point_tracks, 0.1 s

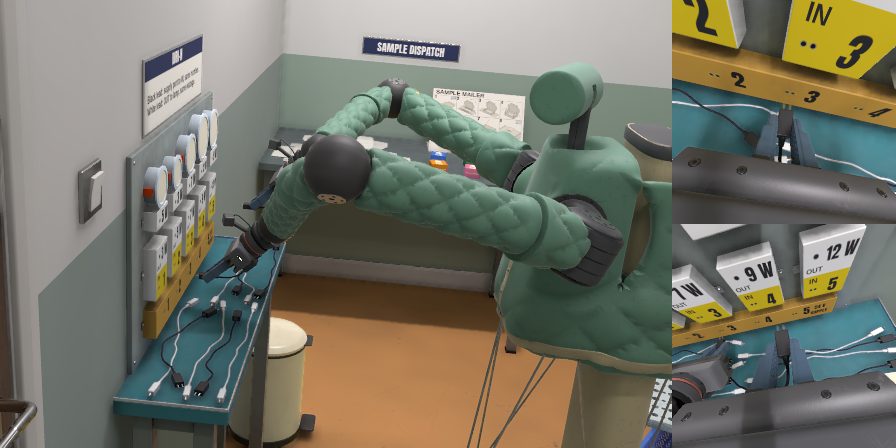R -202 -52 2002, -76 59 25, 6 -32 94, 17. L -299 120 1878, -79 57 23, 5 -32 95, 17. Base. Camera 1591, 8 -94 -33
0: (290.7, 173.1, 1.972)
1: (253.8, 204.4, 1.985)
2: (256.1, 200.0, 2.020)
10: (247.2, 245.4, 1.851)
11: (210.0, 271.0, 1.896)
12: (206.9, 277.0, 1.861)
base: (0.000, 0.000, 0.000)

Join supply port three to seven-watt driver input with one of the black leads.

0: (290.7, 173.1, 1.972)
1: (254.1, 203.9, 1.989)
2: (255.8, 200.5, 2.016)
10: (245.5, 245.2, 1.850)
11: (208.0, 272.5, 1.888)
12: (206.2, 275.7, 1.869)
